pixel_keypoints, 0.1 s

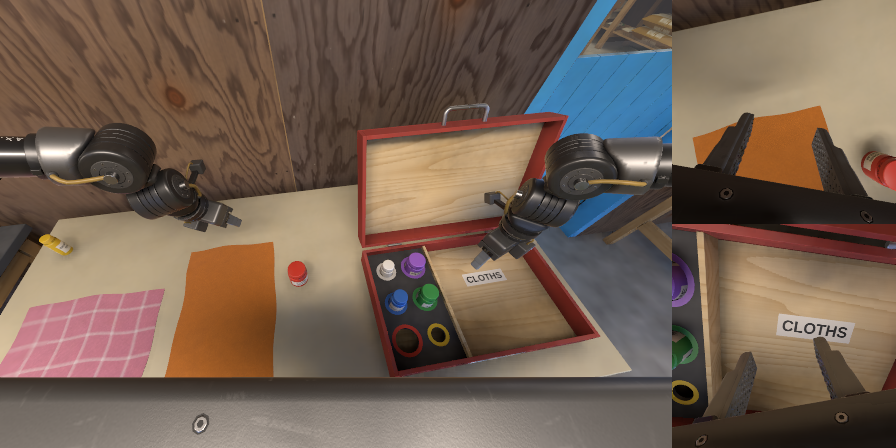R 370 83 616, 0 59 81, 87 -40 29, 57. L -282 -13 635, 9 18 98, 96 26 -13, 58. Base. Head 0 54. Camera 674, 0 -59 -81

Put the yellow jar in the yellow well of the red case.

R676508500 L335468503381489509351482498 B500500500
